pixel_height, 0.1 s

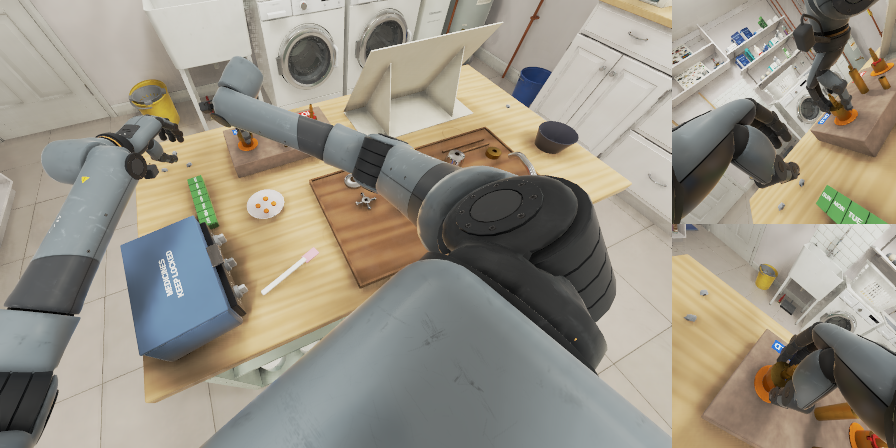R -260 501 637, -3 100 -4, -42 2 91, 33, tips 16 22 124, 26 72 124, 6 71 124, -13 40 60. L -389 441 510, 4 89 46, -8 47 -88, 32, tips 17 -23 124, 26 -71 125, 6 -71 124, -15 -71 121. Base. Head -40 57. Camera 589, 0 83 55, 100 0 0

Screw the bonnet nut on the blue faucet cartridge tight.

R243133088499550498486t503515497i499493499m500494499r500501498 L173147148500500500501t500500500i500500500m500501500r500500500 B500500500
